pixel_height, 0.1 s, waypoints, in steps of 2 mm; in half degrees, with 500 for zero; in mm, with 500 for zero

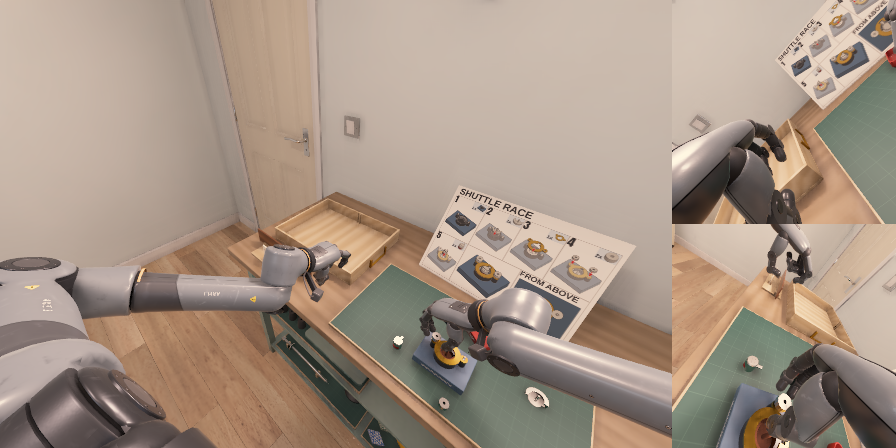R 240 564 339, -1 100 -2, -51 1 86, 30, tips 17 23 124, 26 70 124, 6 70 124, -13 40 67. L -9 515 504, 12 94 33, -64 32 -69, 20, tips 17 -21 108, 26 -72 109, 6 -44 75, -13 -40 66. Camera 1441, 0 57 82, 100 0 0

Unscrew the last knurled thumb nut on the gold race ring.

R436336438501519500501t500500499i500499500m500499500r500500500 L332271463500500500501t500500500i500500500m500500500r500500500
